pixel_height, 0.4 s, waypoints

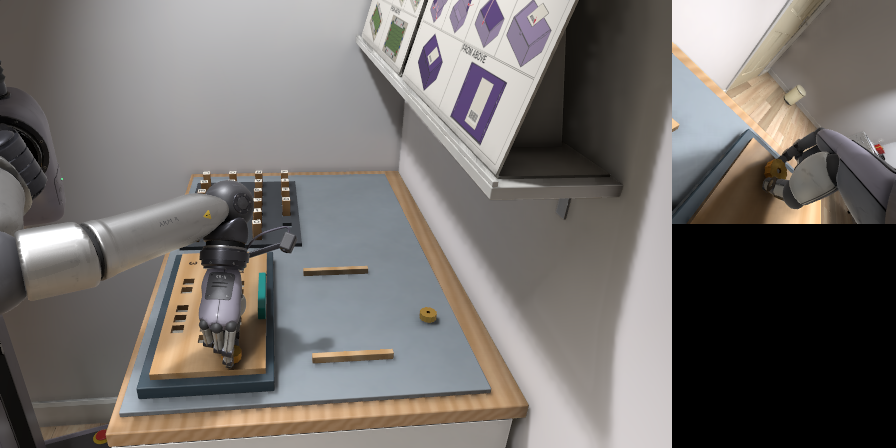R -130 500 563, 0 100 0, -3 0 -100, 11, tips 13 23 104, 13 55 105, 6 38 53, -8 36 47. Base. Camera 552, 1 47 88, 100 -3 0

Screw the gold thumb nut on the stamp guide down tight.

R231351052500493500504t500497500i500503500m500500500r500499501 B500500500
